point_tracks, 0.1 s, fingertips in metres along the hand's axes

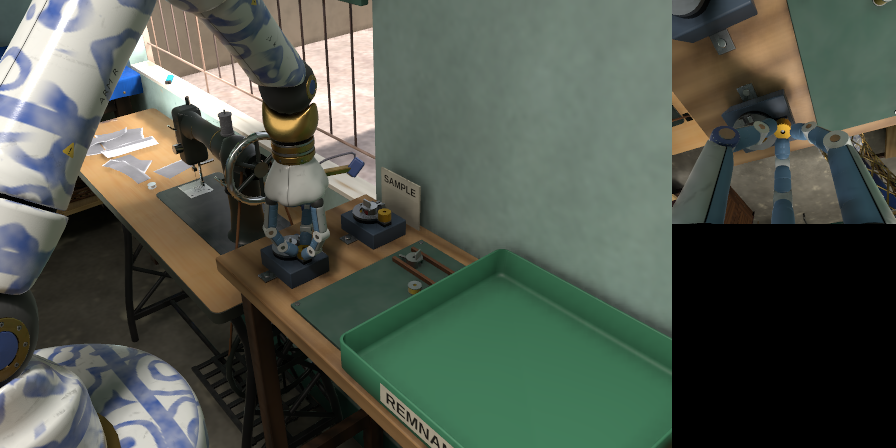R -51 33 954, 5 85 52, -21 52 -83, 14, tips 0 -18 147, 9 11 146, -13 5 146. Base. Camera 588, -5 -85 -53
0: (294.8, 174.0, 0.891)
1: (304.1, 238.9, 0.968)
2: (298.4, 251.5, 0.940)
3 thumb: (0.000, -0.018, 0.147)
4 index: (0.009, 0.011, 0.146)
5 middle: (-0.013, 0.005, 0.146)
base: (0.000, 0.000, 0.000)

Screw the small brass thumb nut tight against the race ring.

0: (295.4, 173.1, 0.892)
1: (304.4, 240.7, 0.962)
2: (299.1, 247.8, 0.946)
3 thumb: (0.000, -0.004, 0.140)
4 index: (0.001, -0.001, 0.140)
5 middle: (-0.003, -0.006, 0.138)
